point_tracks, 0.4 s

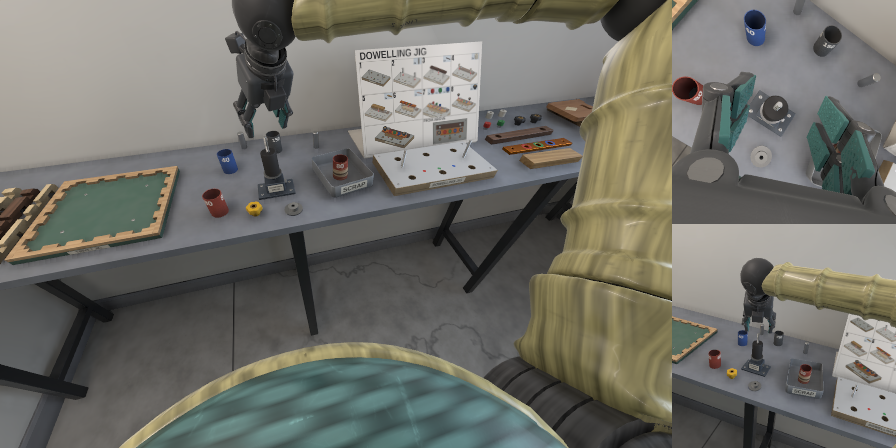R -157 -227 540, -29 23 93, 84 -41 36, 65. Camera 453, 0 -68 -74
0: (264.3, 75.2, 0.428)
1: (243.7, 123.5, 0.524)
2: (280.6, 113.5, 0.555)

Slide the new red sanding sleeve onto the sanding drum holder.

0: (211.6, 93.8, 0.415)
1: (194.9, 142.5, 0.502)
2: (235.8, 128.5, 0.542)
